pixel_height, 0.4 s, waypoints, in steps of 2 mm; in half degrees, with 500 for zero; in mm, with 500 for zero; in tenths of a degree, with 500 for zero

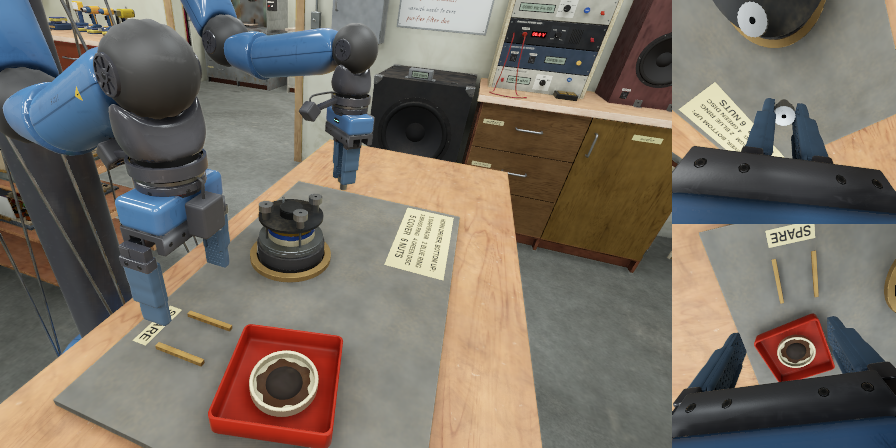R -147 282 320, 0 100 0, 34 0 94, 94. L 36 288 659, 0 100 0, -45 0 89, 23. Base. Camera 1287, 4 52 85, 100 -7 0

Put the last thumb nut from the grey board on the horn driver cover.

R188280502500500500500 L313171506500401500477 B500500500
